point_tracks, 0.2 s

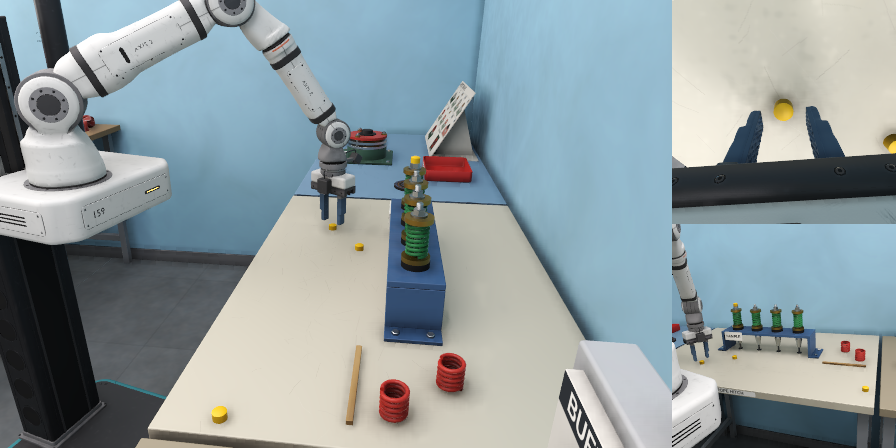R -9 -17 1286, -1 93 38, 78 24 -58, 42. Base. Camera 507, 1 -92 -38
0: (332.0, 172.2, 1.240)
1: (322.7, 213.6, 1.304)
2: (341.1, 219.2, 1.268)
base: (0.000, 0.000, 0.000)

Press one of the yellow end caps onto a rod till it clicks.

0: (332.3, 172.1, 1.241)
1: (323.0, 213.5, 1.304)
2: (341.4, 219.0, 1.268)
